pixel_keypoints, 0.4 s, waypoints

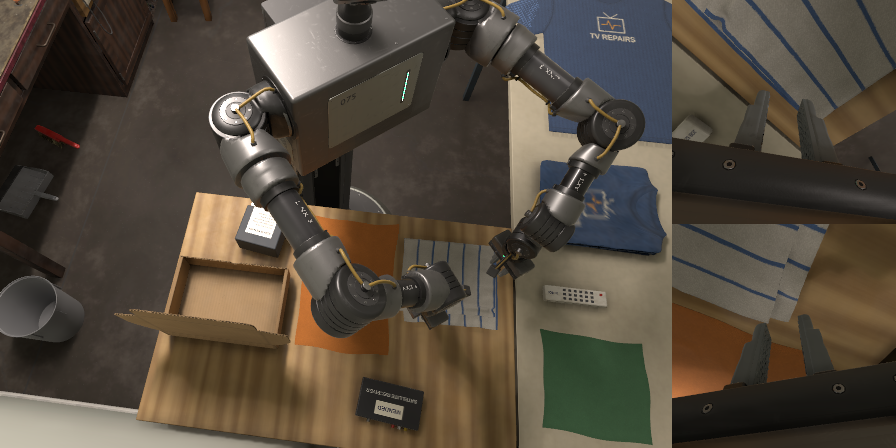R 218 218 1200, 4 32 95, 47 83 -30, 28. L 434 113 1253, 0 39 92, -47 -81 35, 28. Base. Camera 1295, 1 -39 -92

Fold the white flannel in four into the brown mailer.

R615627504597625503614637509 L656497522634516517651527524 B500500500
